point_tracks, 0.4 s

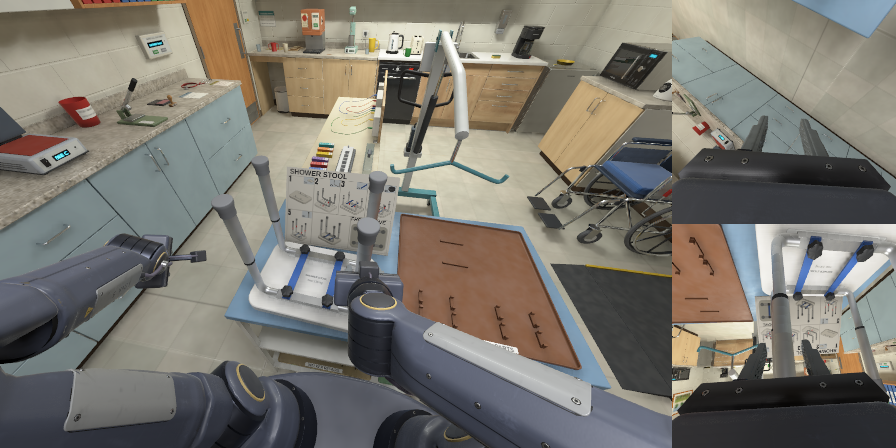R 58 102 490, 5 -11 99, -100 -5 4, 50. L -435 100 586, -42 19 89, 3 98 -20, 45. Base. Camera 728, 0 -70 -71
0: (367.6, 294.0, 0.371)
1: (378.6, 271.7, 0.489)
2: (346.0, 269.8, 0.492)
10: (151.2, 259.8, 0.479)
11: (163.1, 275.3, 0.579)
12: (166.3, 249.4, 0.592)
base: (0.000, 0.000, 0.000)

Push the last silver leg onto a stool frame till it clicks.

0: (400.3, 332.6, 0.326)
1: (402.7, 301.2, 0.445)
2: (366.8, 298.4, 0.447)
10: (151.7, 259.6, 0.479)
11: (163.4, 275.2, 0.579)
12: (166.6, 249.3, 0.592)
